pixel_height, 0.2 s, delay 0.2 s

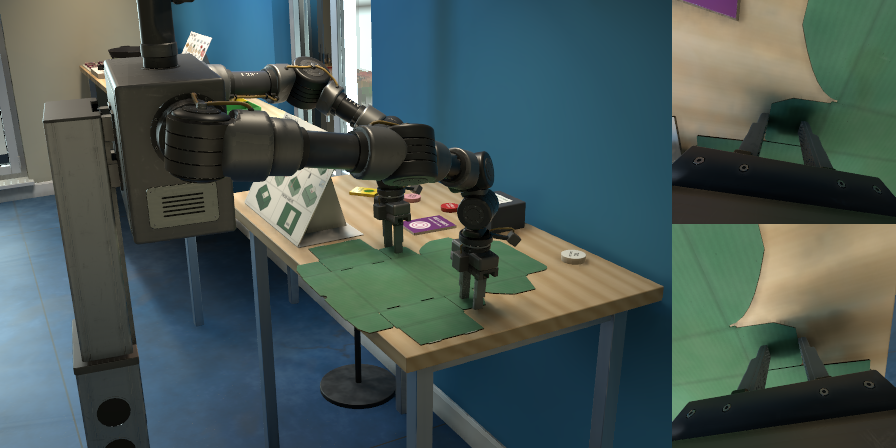R 267 725 1507, -3 100 6, 41 7 -91, 41. L 123 725 1824, 3 100 -6, 41 -7 -91, 43. Base. Camera 739, -1 34 94, 100 3 0

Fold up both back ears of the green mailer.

R486307015502500501499 L405253015498500499498 B500500499
